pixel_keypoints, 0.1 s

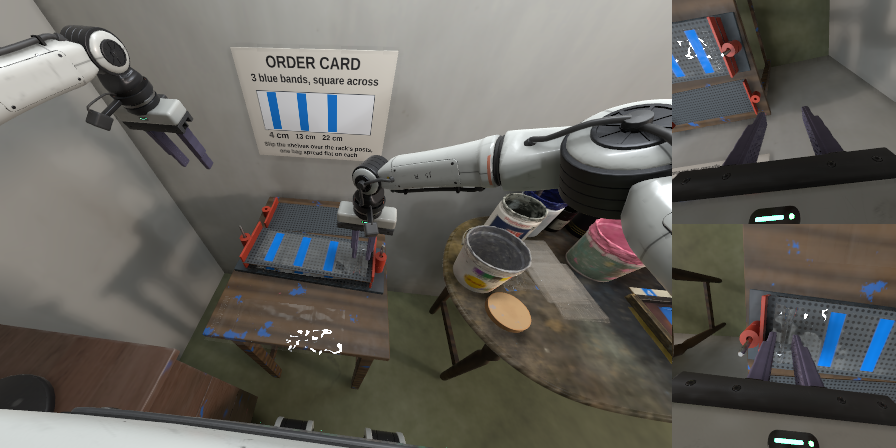R 70 82 621, 0 68 73, -98 -14 13, 26. L -372 -165 592, 5 44 90, -99 -12 12, 59. Base. Head 6 47. Camera 590, 0 -68 -73

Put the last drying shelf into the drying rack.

R530480442534531450517526451 L326349499 B500500500 E501500
